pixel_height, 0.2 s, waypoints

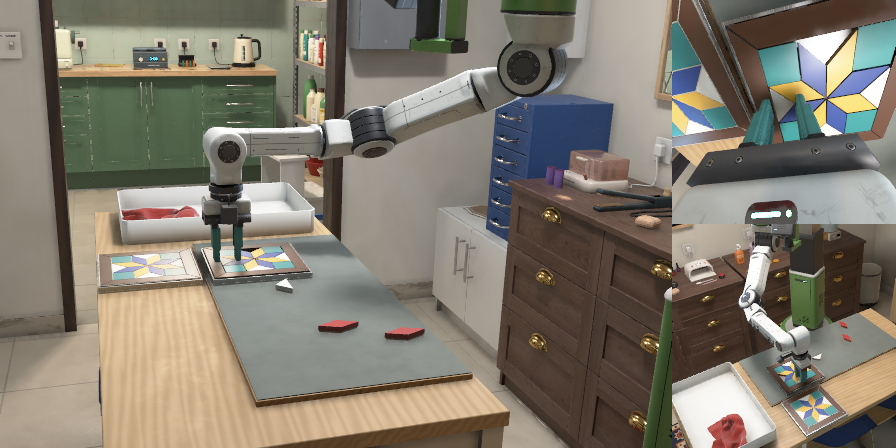R -214 524 1535, 0 100 0, 96 0 28, 33. Base. Camera 565, 1 28 96, 100 -2 0

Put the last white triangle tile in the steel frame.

R226250049500500500509 B500500500
